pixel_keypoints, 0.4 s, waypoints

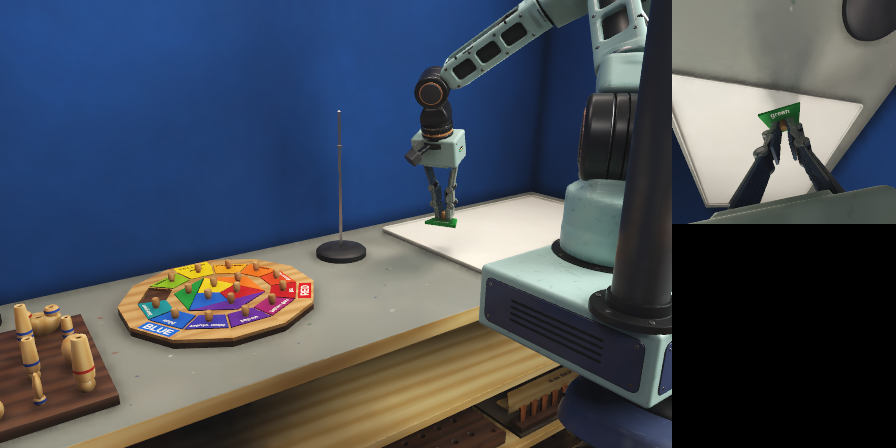R 238 -32 1252, 17 83 53, -85 -15 51, 12. Base. Camera 448, -2 -95 -30

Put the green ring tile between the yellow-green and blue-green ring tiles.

R602405500610477502602475498 B500541500
